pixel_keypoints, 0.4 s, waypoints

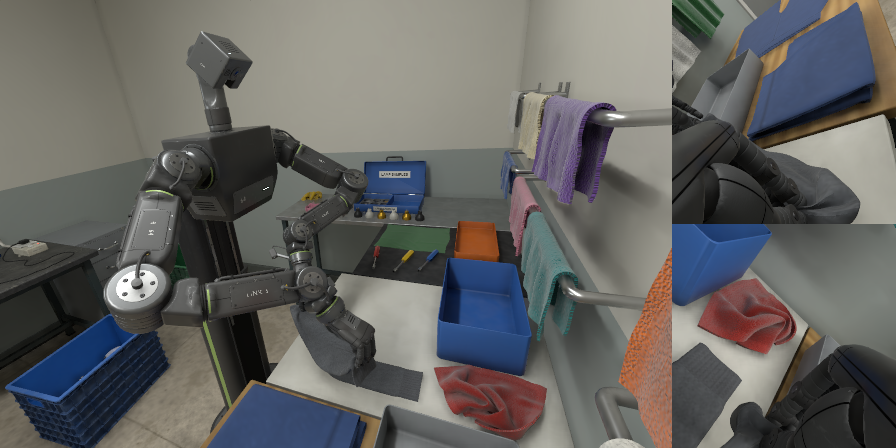R 57 285 671, 12 92 36, 92 3 -40, 0, tips 13 31 105, 18 43 106, 4 43 106, -11 38 102, -23 40 92. L -89 226 854, 10 93 35, -17 -33 93, 0, tips 12 -31 105, 18 -42 105, 3 -41 105, -11 -38 103, -24 -40 92. Base. Camera 1447, -9 -92 -38

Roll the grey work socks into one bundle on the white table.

R523627509523692509532695509t507544470i496473484m500486492r500500500l500500500 L464565505469618509470626500t508457470i497525485m502513492r500499500l500499500 B500500500
